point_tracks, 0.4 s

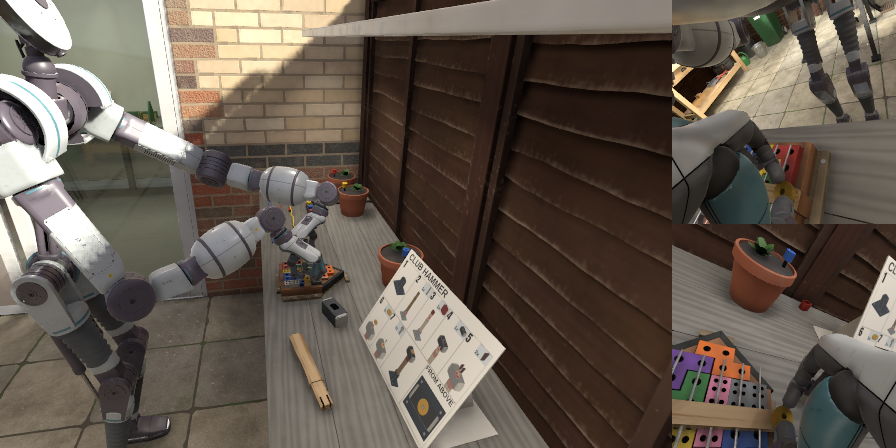R -97 191 1346, -1 90 43, 97 12 -21, 7, tips 24 38 134, 26 76 136, 9 55 79. L -126 118 1504, -2 90 43, 67 -31 67, 7, tips 24 -38 133, 26 -77 135, 9 -54 84. Base. Camera 1571, 2 -91 -42
0: (305.9, 248.2, 1.294)
1: (302.7, 278.5, 1.349)
2: (310.3, 279.7, 1.343)
3: (0.024, 0.038, 0.134)
4: (0.026, 0.076, 0.136)
5: (0.009, 0.055, 0.079)
10: (301.0, 225.7, 1.452)
11: (304.3, 252.9, 1.513)
12: (299.1, 255.5, 1.494)
13: (0.024, -0.038, 0.133)
14: (0.026, -0.077, 0.135)
15: (0.009, -0.054, 0.084)
base: (0.000, 0.000, 0.000)

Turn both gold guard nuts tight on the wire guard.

0: (305.9, 248.8, 1.296)
1: (303.7, 279.3, 1.350)
2: (309.3, 280.0, 1.346)
3: (0.024, 0.040, 0.133)
4: (0.026, 0.074, 0.135)
5: (0.009, 0.055, 0.078)
10: (301.3, 225.9, 1.453)
11: (304.3, 253.1, 1.513)
12: (299.7, 255.6, 1.495)
13: (0.024, -0.039, 0.133)
14: (0.026, -0.076, 0.135)
15: (0.009, -0.054, 0.085)
